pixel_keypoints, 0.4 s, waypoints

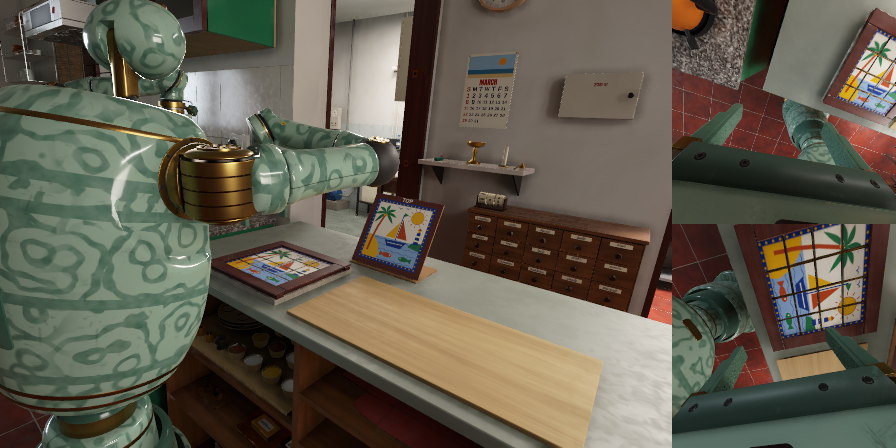R -173 -19 919, -6 96 27, 63 -17 75, 110. L -460 -190 1077, -5 97 26, 84 18 -50, 110. Base. Camera 413, 6 -97 -26

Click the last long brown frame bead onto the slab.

R458414499437494499475481499 L337335500354403500325397500
